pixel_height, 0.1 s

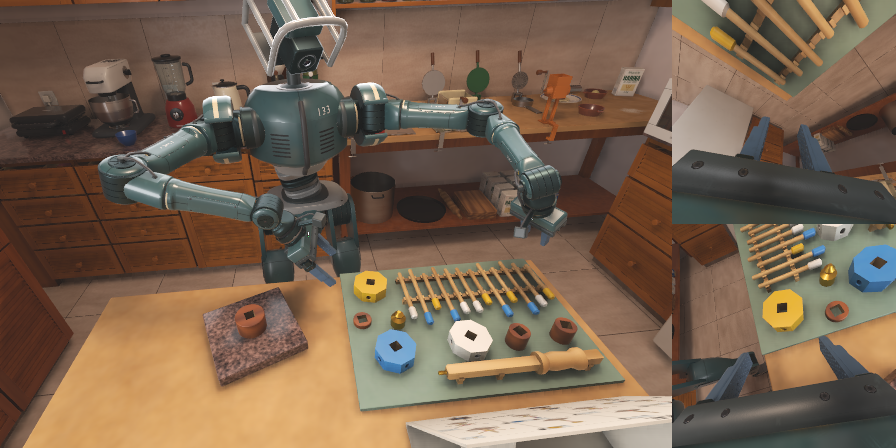R -29 560 643, 61 79 5, 0 6 -100, 94. L 492 535 714, 36 88 30, -55 -7 84, 40. Base. Camera 655, -2 56 83, 100 3 0

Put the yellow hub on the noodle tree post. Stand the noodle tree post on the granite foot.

R329264095 L534234120 B497519447
